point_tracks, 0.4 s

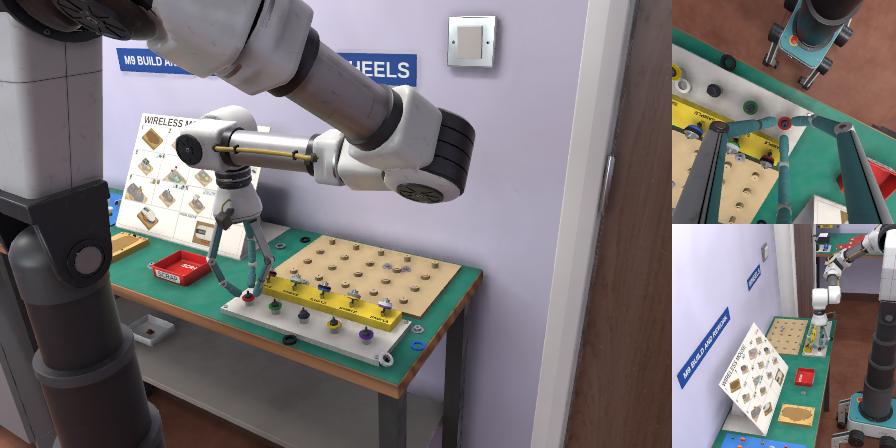R -161 117 994, 5 91 41, -81 -20 55, 25, tips 0 -19 200, 16 9 200, -16 10 199. Camera 545, -5 -91 -40
0: (239.5, 227.3, 0.946)
1: (256.4, 290.0, 0.982)
2: (238.5, 283.5, 1.007)
3: (0.000, -0.019, 0.200)
4: (0.016, 0.009, 0.200)
5: (-0.016, 0.010, 0.199)

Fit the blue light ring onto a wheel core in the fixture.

0: (279.1, 219.6, 0.902)
1: (295.7, 285.7, 0.938)
2: (275.2, 278.7, 0.964)
3: (0.000, -0.020, 0.200)
4: (0.018, 0.010, 0.200)
5: (-0.018, 0.010, 0.199)
